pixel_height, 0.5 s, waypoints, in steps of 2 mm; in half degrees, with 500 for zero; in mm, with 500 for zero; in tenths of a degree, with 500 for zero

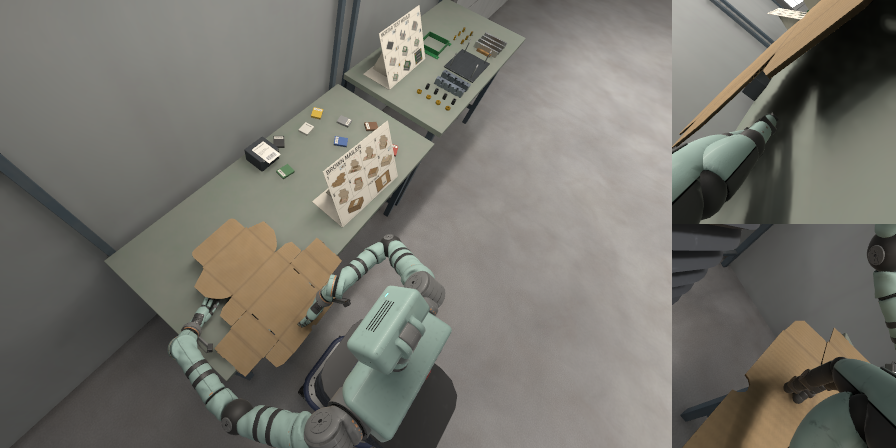R 43 1270 295, -17 98 13, -63 -1 -77, 81, tips 13 -11 103, 18 90 104, 4 91 105. L -347 1293 298, -3 95 32, -15 31 -94, 25, tips 47 -87 62, 22 -121 81, 4 -129 86. Base. Camera 2045, 10 87 48, 99 -11 0

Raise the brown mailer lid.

R309314387500500500500t500500500i500500500m500498500 L212299375500500500499i500500501m500501500 B500500500
